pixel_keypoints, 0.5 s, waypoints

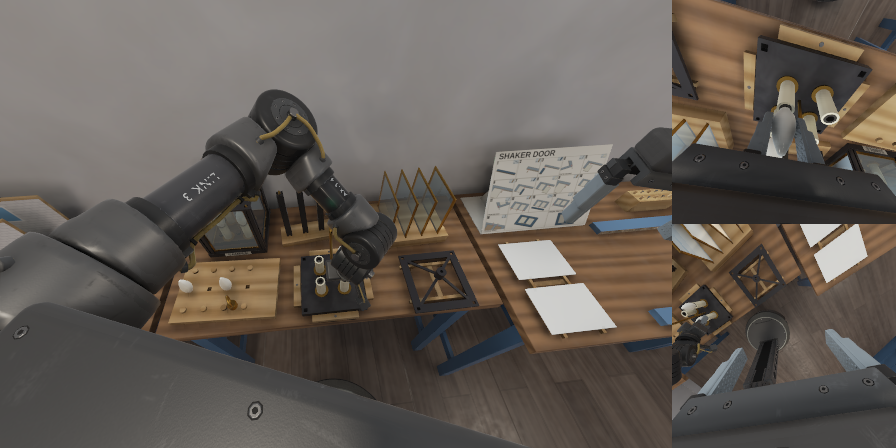R 392 -4 343, 0 62 79, 97 19 -15, 110. L 27 141 703, -4 32 95, -99 9 -8, 30. Base. Head 14 52. Camera 773, 0 -62 -79

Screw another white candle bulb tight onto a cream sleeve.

R876380502 L505562503498567514519580487 B500500500
